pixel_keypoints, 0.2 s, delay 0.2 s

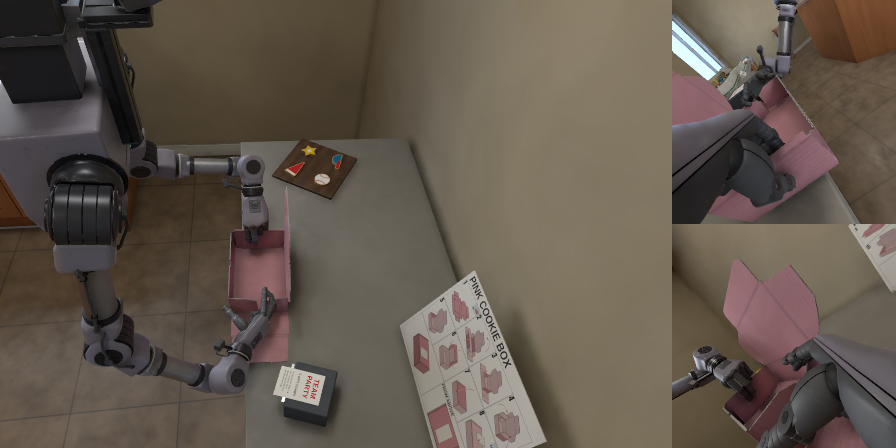R -247 214 1339, -39 -63 67, 91 -36 19, 96, tips 15 -12 123, 26 105 125, 5 107 125, -11 40 66, -27 38 60. L -263 41 1517, -3 71 70, -14 -70 70, 9, tips 13 -36 124, 22 -61 123, 5 -60 123, -12 -44 56, -28 -40 51. Base. Camera 1252, 8 -64 -76

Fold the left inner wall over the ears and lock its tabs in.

R423665500391626500430602500t500500500i500501500m500498501r500500501l500500500 L413480509416520504416526508t506469486i500505499m500507497r500501500l500500500 B500500500
